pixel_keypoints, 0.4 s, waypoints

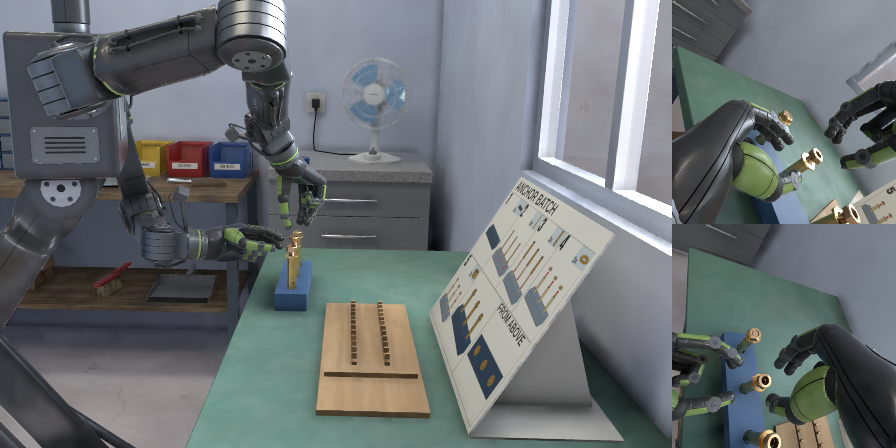R -78 -7 1297, -3 98 21, 58 -16 80, 30, tips 15 24 125, 23 69 125, 6 69 125, -10 40 66, -21 39 60. L -126 41 1329, 96 21 -20, -24 22 -94, 30, tips 15 -24 124, 24 -69 125, 7 -70 125, -10 -40 66, -22 -39 59. Base. Camera 441, 2 -97 -23

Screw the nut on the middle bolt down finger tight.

R460402501450496499467489502t500500499i500500500m500500500r500500500l500500500 L381515497434538502440529498t500501500i500499500r500500500l500500500 B500500500
